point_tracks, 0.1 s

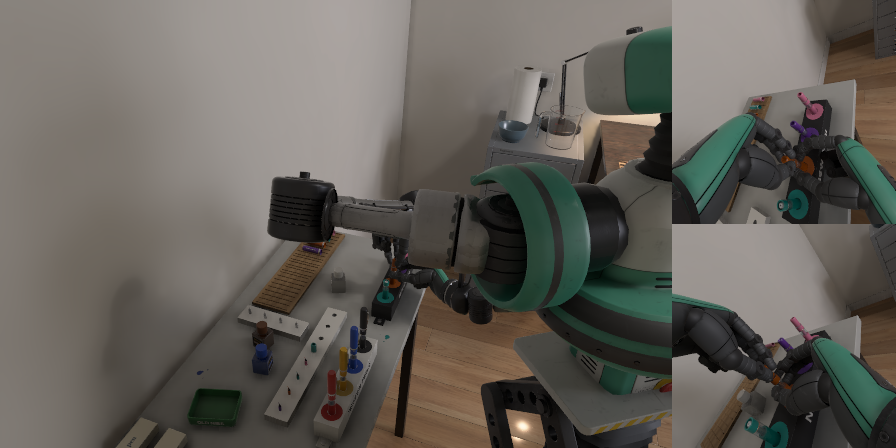R 141 116 1245, -95 6 30, 22 -53 82, 7, tips 17 36 124, 25 58 124, 7 58 124, -11 43 56, -22 42 51. L 140 85 1226, 0 85 52, 31 50 -81, 2, tips 16 -38 124, 23 -53 125, 6 -56 125, -10 -41 63, -21 -39 57. Base. Camera 840, 0 -84 -54
0: (445.3, 270.1, 1.209)
1: (393.5, 275.2, 1.234)
2: (395.0, 268.3, 1.256)
3: (0.017, 0.036, 0.124)
4: (0.025, 0.058, 0.124)
5: (0.007, 0.058, 0.124)
6: (-0.011, 0.043, 0.056)
7: (-0.022, 0.042, 0.051)
10: (397.9, 215.2, 1.163)
11: (396.6, 261.7, 1.217)
12: (392.8, 256.6, 1.235)
13: (0.016, -0.038, 0.124)
14: (0.023, -0.053, 0.125)
15: (0.006, -0.056, 0.125)
16: (-0.010, -0.041, 0.063)
17: (-0.021, -0.039, 0.057)
base: (0.000, 0.000, 0.000)

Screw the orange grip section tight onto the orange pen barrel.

0: (445.3, 270.2, 1.209)
1: (393.7, 274.3, 1.237)
2: (394.8, 269.3, 1.253)
3: (0.019, 0.061, 0.113)
4: (0.022, 0.047, 0.120)
5: (0.005, 0.044, 0.118)
6: (-0.011, 0.043, 0.055)
7: (-0.022, 0.041, 0.051)
10: (396.8, 215.0, 1.163)
11: (393.9, 261.3, 1.218)
12: (394.0, 256.4, 1.235)
13: (0.016, -0.053, 0.119)
14: (0.022, -0.046, 0.122)
15: (0.005, -0.047, 0.121)
16: (-0.010, -0.041, 0.060)
17: (-0.020, -0.040, 0.055)
